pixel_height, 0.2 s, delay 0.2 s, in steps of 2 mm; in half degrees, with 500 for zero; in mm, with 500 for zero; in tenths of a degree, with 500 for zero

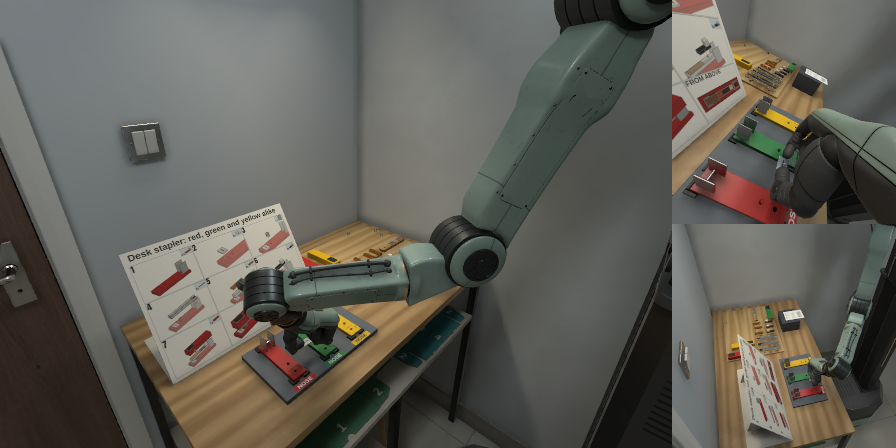R -77 550 578, -14 98 12, 74 3 67, 7, tips 23 37 129, 24 73 131, 8 54 76, -13 51 67. Base. Camera 1383, -1 41 91, 100 2 0

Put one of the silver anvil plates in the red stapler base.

R295366406499500500493t501510496i502491496m500500500r500500500 B500500500
